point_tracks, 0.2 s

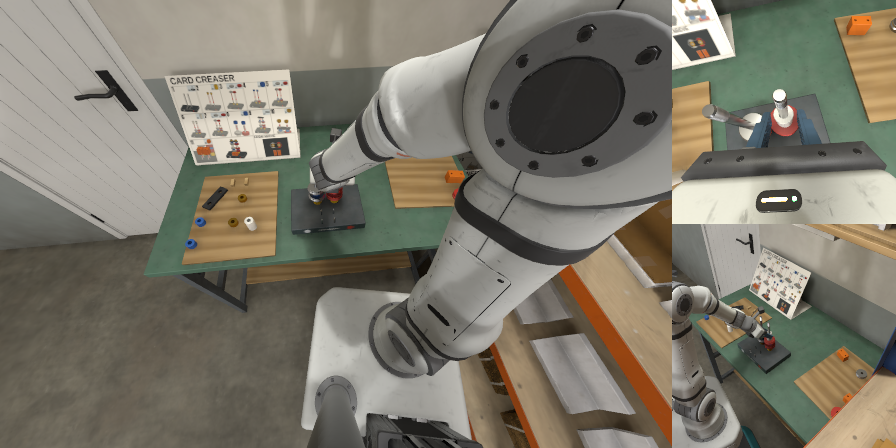R -6 -137 665, 3 -14 99, 100 2 -2, 36. Base. Camera 646, 0 -53 -85
0: (331.3, 173.7, 0.546)
1: (323.5, 176.5, 0.665)
2: (342.5, 176.9, 0.664)
base: (0.000, 0.000, 0.000)

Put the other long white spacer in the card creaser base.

0: (326.7, 173.2, 0.517)
1: (319.9, 176.1, 0.636)
2: (339.7, 176.8, 0.634)
